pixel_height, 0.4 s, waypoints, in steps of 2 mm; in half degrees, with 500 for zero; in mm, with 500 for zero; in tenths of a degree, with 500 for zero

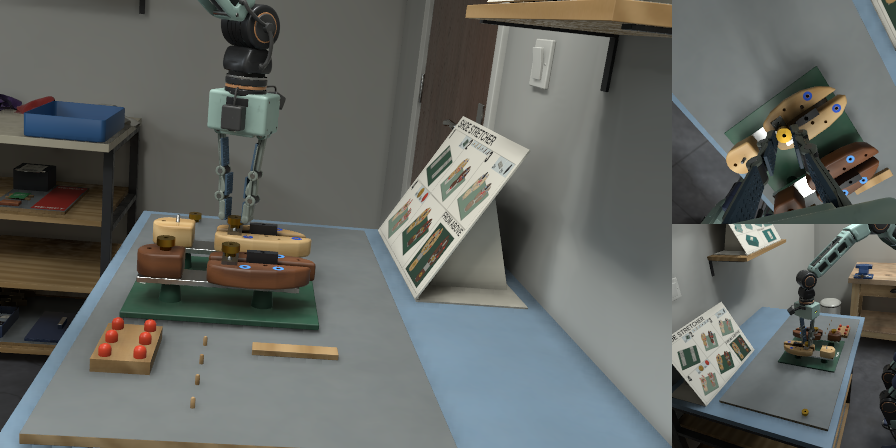R -127 300 1208, 0 100 0, 96 0 -27, 24. Base. Camera 1229, 3 25 97, 99 -10 0

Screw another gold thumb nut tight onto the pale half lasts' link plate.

R236206464500609499488 B500500500
